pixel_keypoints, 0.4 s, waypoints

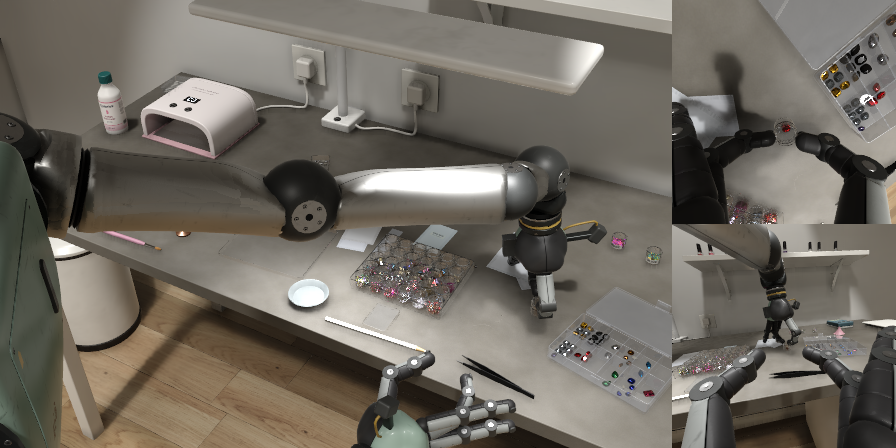R 139 192 1010, 64 -61 47, 76 38 -53, 40, tips 0 -30 145, 23 99 133, 0 28 146, -23 99 133. L 312 120 1209, 14 81 56, 0 57 -82, 19, tips 0 21 129, 23 -100 132, 0 -16 131, -23 -100 132. Camera 860, -4 -80 -60

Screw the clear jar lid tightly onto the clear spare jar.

R550825500586704501627739499t500499500i500503497m500500500r500503497 L700519499702623500698602497t500499499i500498498m500501499r500499498
